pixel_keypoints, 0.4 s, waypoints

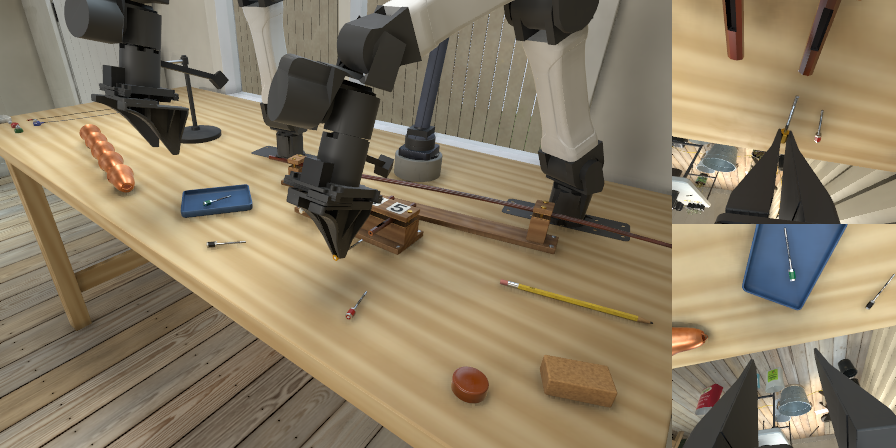R -286 -134 709, -15 94 30, 76 30 -58, 60. L 6 33 561, -23 95 21, 77 31 -56, 7. Camera 1152, 0 -88 -48

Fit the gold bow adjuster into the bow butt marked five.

R332267500317373500343386500 L528402505513537509501530501
